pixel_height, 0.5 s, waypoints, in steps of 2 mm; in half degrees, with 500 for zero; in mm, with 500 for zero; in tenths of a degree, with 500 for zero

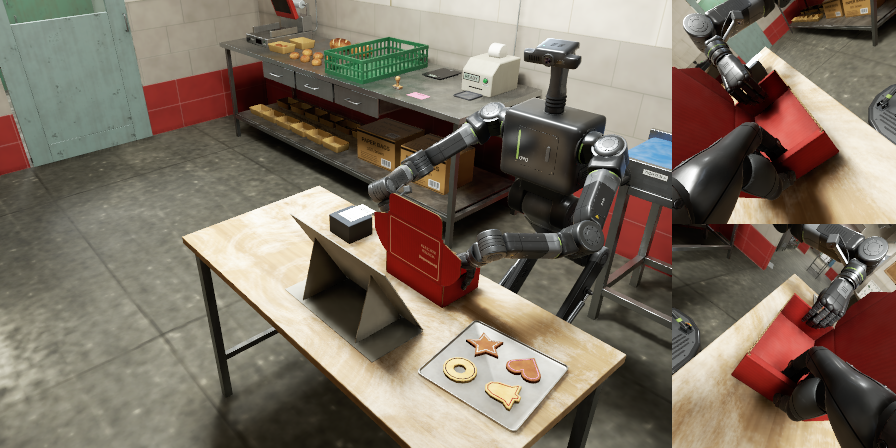R 197 1012 1547, 0 100 0, 61 0 -79, 5, tips 15 37 124, 21 57 125, 5 57 125, -13 58 121, -28 56 109. L 340 1010 1356, 0 100 0, 60 0 -80, 5, tips 16 -35 124, 22 -54 126, 4 -55 125, -13 -55 122, -28 -54 110. Base. Camera 1879, -2 50 86, 100 4 0

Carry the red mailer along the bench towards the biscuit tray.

R405251433500501500505t500497500i500503501m500503500r500503500l500502500 L459284433500499500505t500503500i500496500m500497500r500497500l500497500 B500500500
